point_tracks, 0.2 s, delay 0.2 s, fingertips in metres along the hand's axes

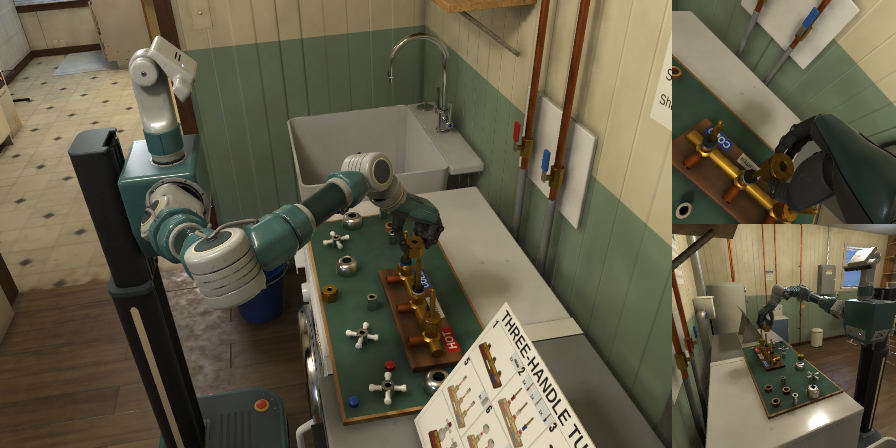R 160 39 1173, 6 83 55, 94 -23 24, 30, tips 15 25 124, 23 69 125, 6 70 125, -10 43 56, -22 42 51. Base. Camera 903, -6 -83 -55
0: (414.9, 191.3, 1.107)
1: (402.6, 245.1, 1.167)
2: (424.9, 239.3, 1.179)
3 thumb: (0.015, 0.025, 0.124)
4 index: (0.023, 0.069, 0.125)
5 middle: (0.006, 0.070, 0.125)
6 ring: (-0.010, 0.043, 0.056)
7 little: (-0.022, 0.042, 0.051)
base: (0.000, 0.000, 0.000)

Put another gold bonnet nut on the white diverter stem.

0: (419.4, 191.4, 1.106)
1: (410.8, 244.7, 1.167)
2: (425.7, 239.8, 1.178)
3 thumb: (0.017, 0.045, 0.119)
4 index: (0.022, 0.058, 0.123)
5 middle: (0.006, 0.061, 0.122)
